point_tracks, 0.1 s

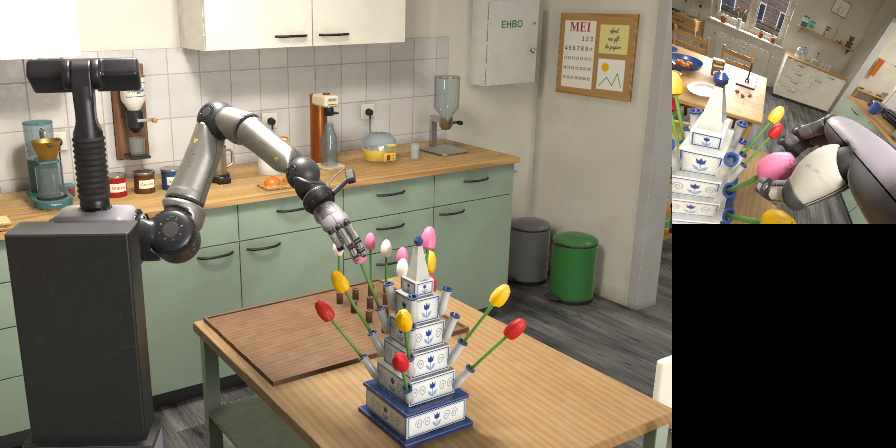R 42 55 1509, 49 85 18, 12 13 -98, 25, tips 14 19 104, 19 56 105, 5 56 105, -8 35 50. Base. Camera 833, -1 -96 -28
0: (326.1, 198.2, 1.488)
1: (354.6, 249.1, 1.531)
2: (358.0, 252.9, 1.487)
3: (0.014, 0.019, 0.104)
4: (0.019, 0.056, 0.105)
5: (0.005, 0.056, 0.105)
6: (-0.008, 0.035, 0.050)
base: (0.000, 0.000, 0.000)

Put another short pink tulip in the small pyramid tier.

0: (326.0, 198.0, 1.488)
1: (354.5, 249.0, 1.531)
2: (357.9, 252.8, 1.487)
3: (0.013, 0.018, 0.104)
4: (0.019, 0.057, 0.106)
5: (0.005, 0.057, 0.106)
6: (-0.008, 0.035, 0.051)
